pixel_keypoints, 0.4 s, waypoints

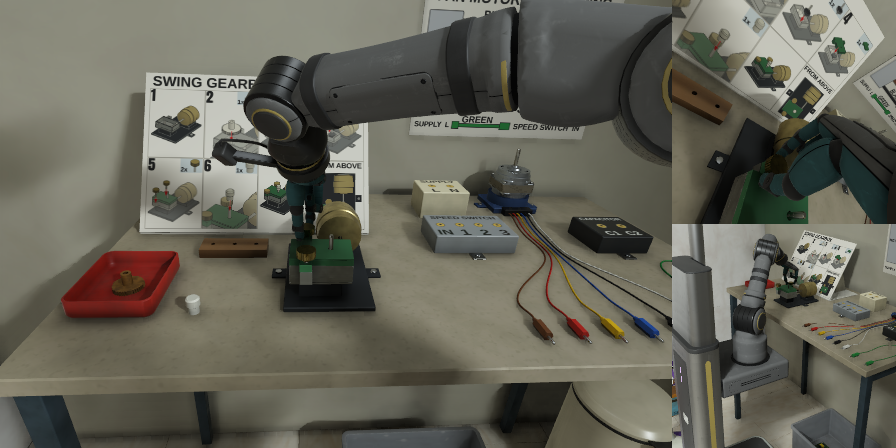R -43 5 554, -4 91 42, 27 -40 88, 14, tips 16 21 105, 14 56 105, 6 37 53. Base. Camera 1179, 4 -90 -42

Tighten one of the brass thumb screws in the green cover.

R469382497478512502460499493t499498500i500502500 B500500500
